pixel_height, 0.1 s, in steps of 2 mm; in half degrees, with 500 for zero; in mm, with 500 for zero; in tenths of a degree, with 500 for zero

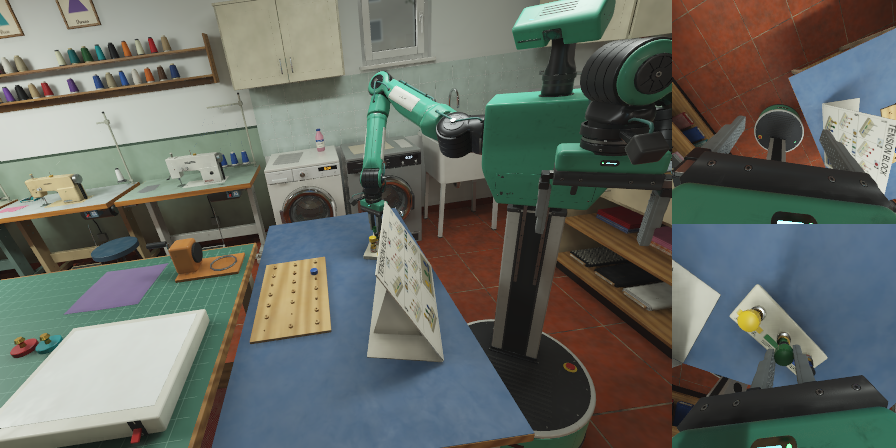R 87 599 1155, 0 100 0, -62 0 79, 26. L 340 258 417, 0 100 0, -86 0 50, 110. Base. Camera 1511, -5 44 90, 99 12 0

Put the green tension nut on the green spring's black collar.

R375228453500500500474 L589228627 B500500500
